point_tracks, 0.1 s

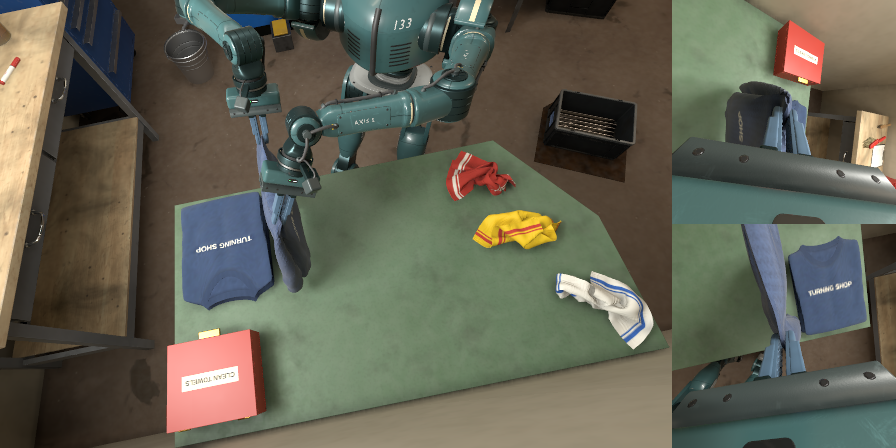R -177 -206 822, 1 67 74, -98 15 -12, 7. L -122 -13 740, -30 80 52, -91 -9 -40, 7. Base. Camera 1843, -8 -38 -92
0: (251.2, 88.9, 0.733)
1: (266.6, 136.2, 0.823)
2: (255.5, 137.6, 0.820)
10: (291.4, 167.9, 0.677)
11: (272.1, 216.4, 0.734)
12: (284.4, 217.6, 0.745)
base: (0.000, 0.000, 0.000)

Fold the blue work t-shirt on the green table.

0: (251.0, 88.9, 0.734)
1: (266.4, 136.4, 0.824)
2: (255.4, 137.6, 0.821)
10: (288.6, 168.8, 0.680)
11: (268.8, 217.4, 0.735)
12: (281.1, 219.0, 0.745)
